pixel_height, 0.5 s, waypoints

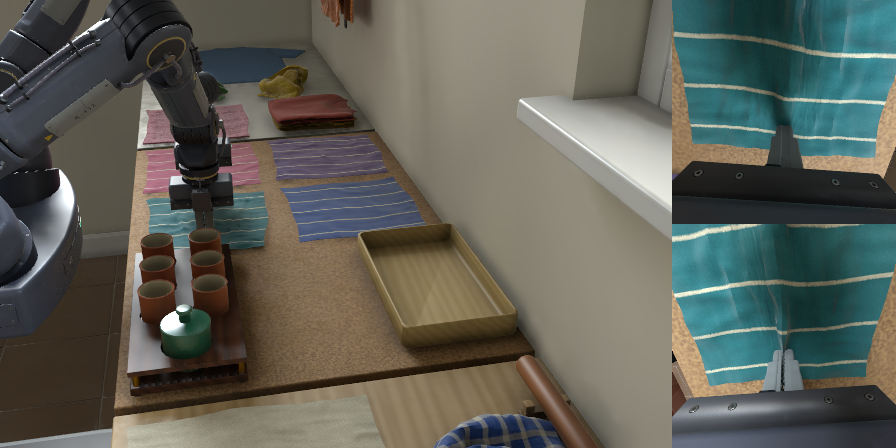R -250 663 1255, 0 100 1, 99 0 14, 2. L -275 663 1439, 0 100 0, -99 0 -15, 0. Base. Camera 676, -1 45 89, 100 1 0

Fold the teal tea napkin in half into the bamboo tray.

R206239011500500500498 L205193021500500500535 B500500500
